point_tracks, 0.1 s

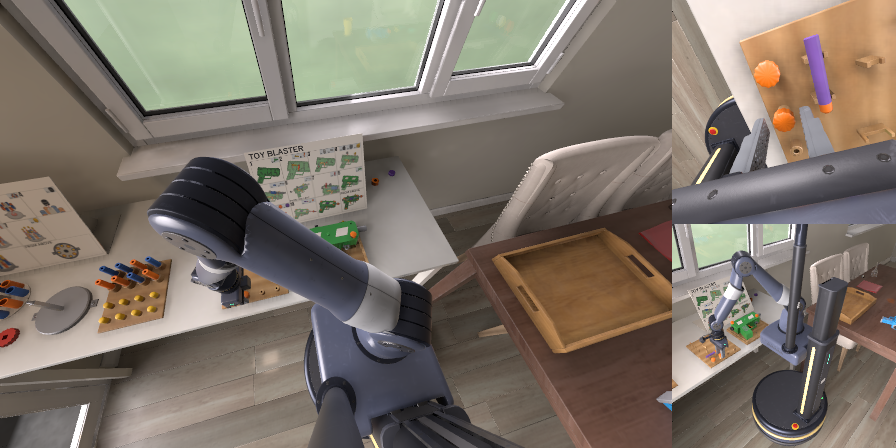R -295 227 724, -1 53 85, -23 -83 51, 36. Base. Head -13 58. Camera 1518, 0 -53 -85
0: (229.1, 282.0, 0.622)
1: (244.0, 301.9, 0.710)
2: (243.7, 284.8, 0.739)
base: (0.000, 0.000, 0.000)
head: (-0.228, 1.012)

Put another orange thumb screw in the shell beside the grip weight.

0: (229.2, 282.0, 0.622)
1: (243.7, 298.1, 0.716)
2: (243.5, 288.3, 0.732)
